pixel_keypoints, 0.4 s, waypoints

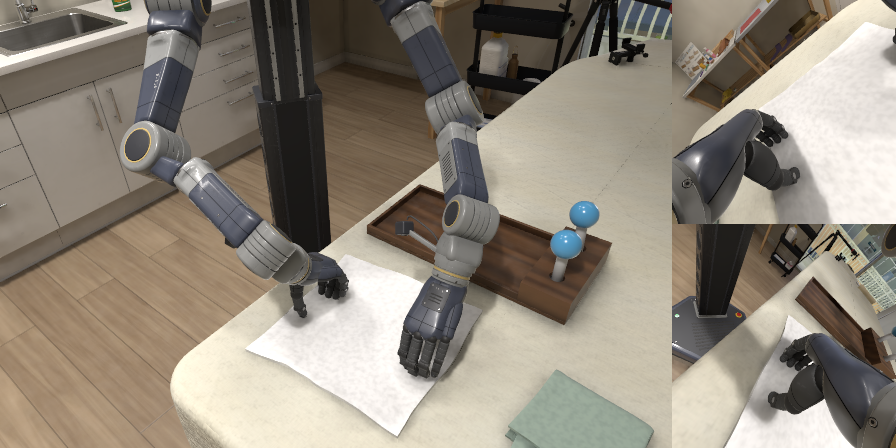R -42 143 986, 5 80 59, 57 -51 64, 50, tips 15 14 125, 21 80 126, 4 79 125, -12 80 122, -27 82 109. L 141 212 878, 4 80 59, 58 -51 64, 49, tips 15 -15 124, 21 -79 125, 4 -79 125, -12 -80 122, -28 -82 109. Base. Camera 717, -5 -80 -60

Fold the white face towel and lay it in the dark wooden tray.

R472539501466628504487598499t500504500i500495500m500495500r500495500l500496500 L587612502591671499574708504t500496500i500505500m500504500r500505500l500505500 B500500500
